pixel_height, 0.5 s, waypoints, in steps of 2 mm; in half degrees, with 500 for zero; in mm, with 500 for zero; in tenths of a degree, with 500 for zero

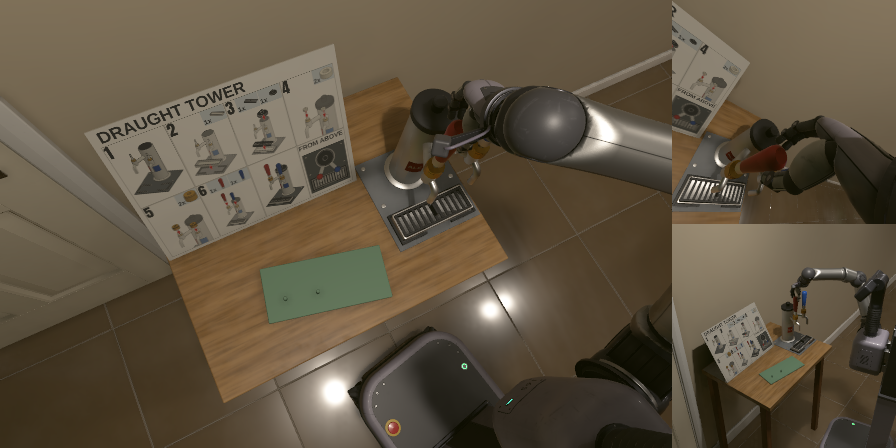R 208 524 314, 0 100 0, 1 0 100, 39, tips 11 13 104, 20 64 105, 6 66 106, -9 35 49. Base. Camera 1668, 6 95 31, 100 -7 0

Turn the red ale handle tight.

R480134591500485500510t502494500i499507500m500506500r500498507 B500500500
